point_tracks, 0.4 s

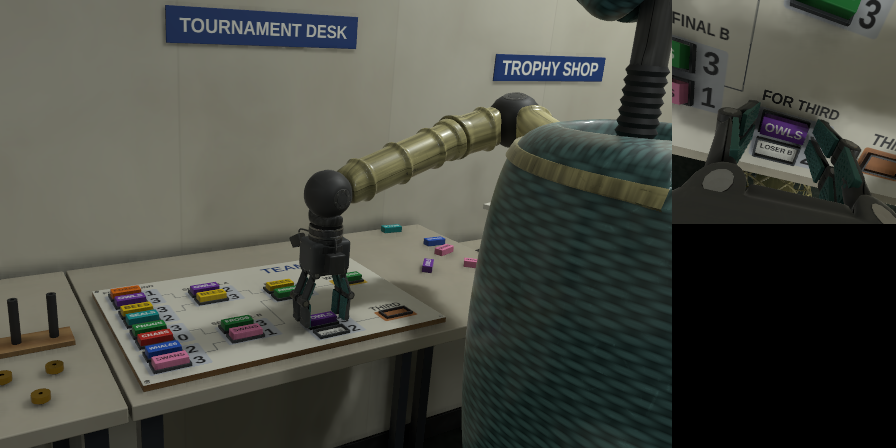R -28 167 1227, -6 95 29, 86 -10 49, 70. Base. Camera 545, 5 -95 -29
0: (323.7, 251.2, 1.192)
1: (299.2, 314.9, 1.205)
2: (340.8, 307.0, 1.249)
base: (0.000, 0.000, 0.000)

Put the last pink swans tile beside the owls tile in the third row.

0: (324.2, 247.6, 1.189)
1: (299.6, 311.5, 1.202)
2: (341.3, 303.7, 1.246)
